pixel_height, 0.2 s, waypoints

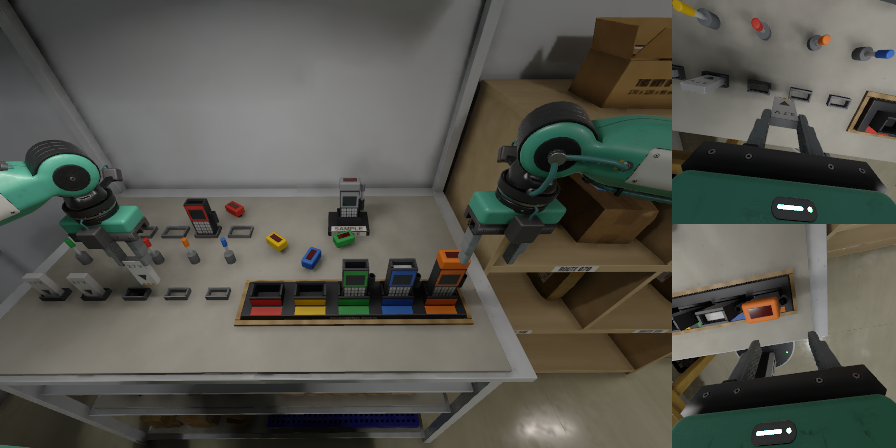R 257 351 304, 1 100 1, 100 -1 1, 67. L -410 423 358, 0 100 0, 100 0 1, 37. Base. Camera 570, 0 67 74, 100 0 0

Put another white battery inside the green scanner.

R486255218500500500500 L156254161500500500490 B500500500
